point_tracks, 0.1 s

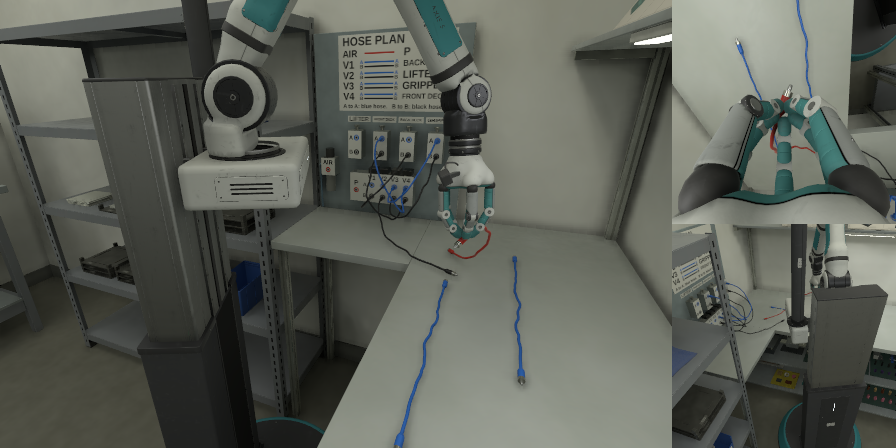R 255 12 733, 7 97 23, 2 -23 97, 10, tips 0 -13 147, 12 -4 146, 8 10 146, -7 11 147, -13 -5 147. Base. Camera 530, -2 -93 -37
0: (463.5, 168.7, 0.705)
1: (465.2, 231.1, 0.718)
2: (460.4, 227.3, 0.747)
3: (0.000, -0.013, 0.147)
4: (0.012, -0.004, 0.146)
5: (0.008, 0.010, 0.146)
6: (-0.007, 0.011, 0.147)
7: (-0.013, -0.005, 0.147)
base: (0.000, 0.000, 0.000)

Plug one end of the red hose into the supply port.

0: (459.4, 156.7, 0.706)
1: (463.1, 218.3, 0.727)
2: (460.7, 214.5, 0.753)
4: (0.013, -0.004, 0.146)
5: (0.007, 0.010, 0.146)
6: (-0.008, 0.004, 0.145)
7: (-0.007, 0.000, 0.144)
